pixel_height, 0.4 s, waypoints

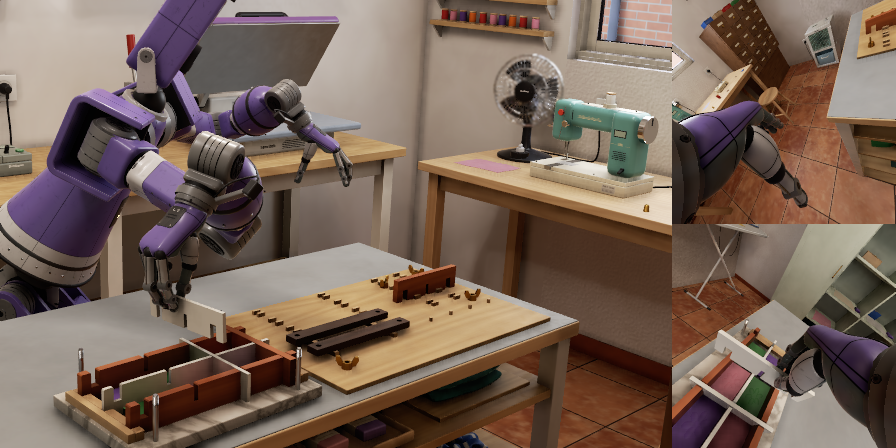R -216 500 1337, 4 100 -3, -66 1 -75, 1, tips 16 38 124, 24 55 125, 7 54 126, -10 42 56. L -10 533 2296, 0 100 0, -100 0 7, 96, tips 15 12 123, 21 -106 124, 4 -106 125, -13 -107 122. Base. Camera 654, 1 27 96, 100 -4 0

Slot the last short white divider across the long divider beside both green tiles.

R155327120499510500499t501512496i499494498m499494497r500500500 L321179121500500500500 B500500500
